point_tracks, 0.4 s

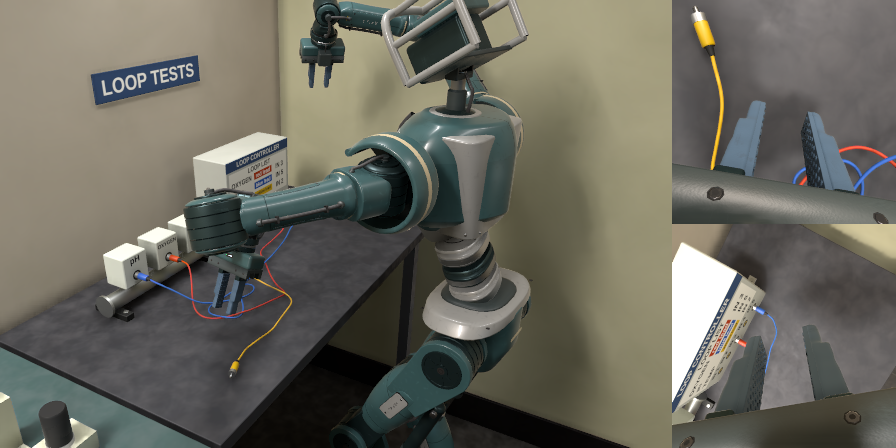R -47 -386 1542, -11 67 74, 97 -7 21, 30. L -229 168 1171, -26 96 8, -81 -26 53, 30. Base. Camera 1524, 2 -91 -42
0: (322.0, 41.4, 1.454)
1: (308.7, 81.4, 1.537)
2: (326.8, 81.1, 1.548)
10: (238.3, 248.4, 1.162)
11: (215.6, 300.1, 1.184)
12: (232.7, 308.3, 1.158)
base: (0.000, 0.000, 0.000)

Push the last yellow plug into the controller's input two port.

10: (238.5, 263.8, 1.121)
11: (218.4, 321.1, 1.131)
12: (241.1, 326.2, 1.116)
